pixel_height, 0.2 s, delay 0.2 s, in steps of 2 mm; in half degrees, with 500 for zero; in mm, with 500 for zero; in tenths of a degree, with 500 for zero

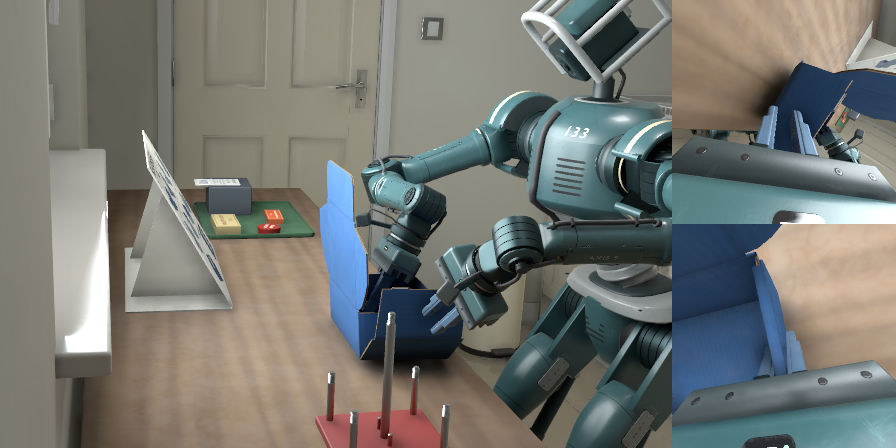R 83 550 1583, -44 89 -13, -21 4 98, 9. L 168 465 1295, -41 72 56, -42 -69 59, 20. Base. Camera 1376, 1 25 97, 100 -4 0

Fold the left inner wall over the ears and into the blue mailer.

R369305413505498502491 L425299461481519489537 B500500500
